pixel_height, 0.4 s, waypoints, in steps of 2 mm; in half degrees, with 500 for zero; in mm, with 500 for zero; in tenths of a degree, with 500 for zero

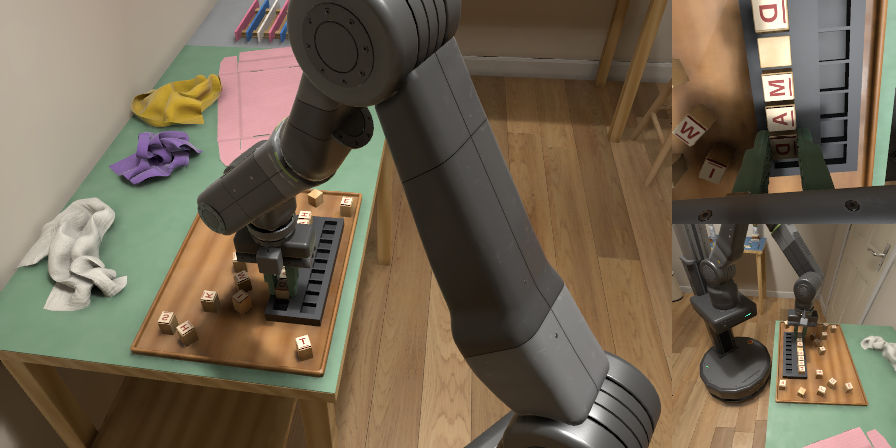R -120 710 609, 0 100 0, 99 0 -17, 21. Base. Camera 1552, -4 69 72, 100 5 0

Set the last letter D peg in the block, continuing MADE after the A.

R282285421500500500511 B500500500
